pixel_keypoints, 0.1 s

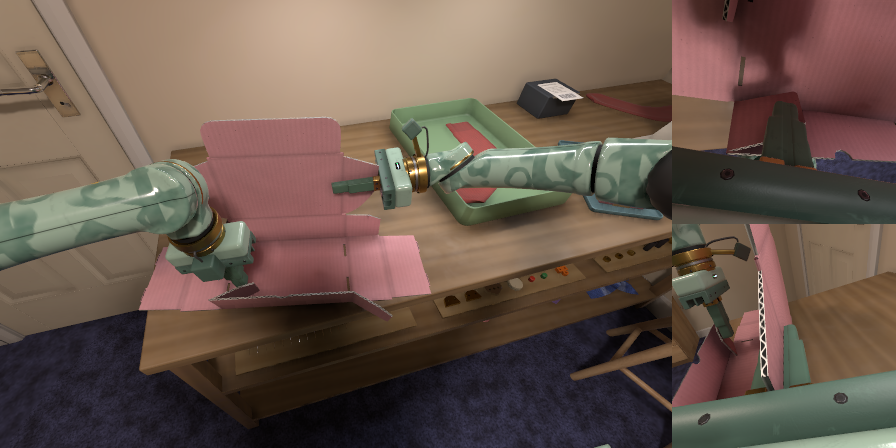R 5 -71 552, -99 13 8, -5 -76 65, 2. L -164 94 521, 17 61 77, 98 -16 -9, 0. Base. Head -11 48. Camera 1318, 0 -66 -75

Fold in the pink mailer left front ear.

R567433512501453515501443509 L340491455385552475373554474 B500500500
